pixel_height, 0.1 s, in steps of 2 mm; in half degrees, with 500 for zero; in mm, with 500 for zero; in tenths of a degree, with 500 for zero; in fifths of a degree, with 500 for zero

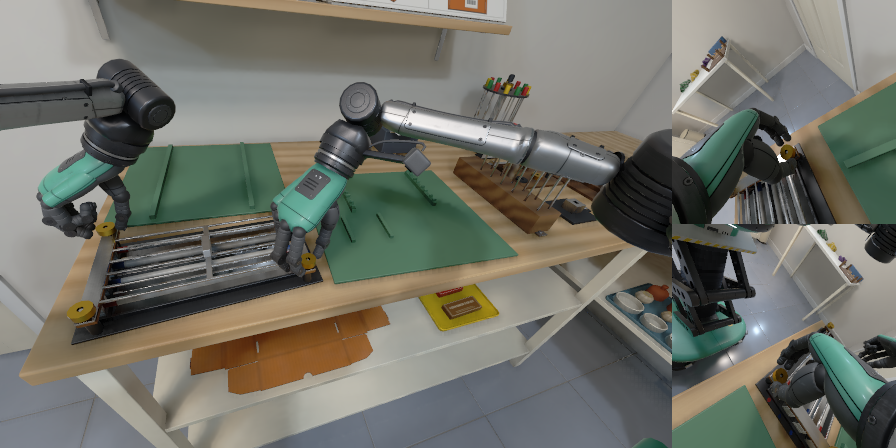R -11 312 295, 0 100 -1, -67 0 -74, 27, tips 15 27 124, 23 69 125, 6 69 124, -10 40 65, -21 39 59. L -330 312 335, -1 100 1, 93 0 36, 27, tips 15 -26 124, 23 -68 125, 6 -68 125, -10 -40 65, -21 -39 59. Base. Head -22 25. Camera 1186, 6 63 77, 99 -10 0

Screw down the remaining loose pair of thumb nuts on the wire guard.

R306257438500500500502t500497501i500501500m500500500r500500501l500500500 L102224437499500500503t500501500i500498500m500498501r500500501l500500501 B500500500 E501500
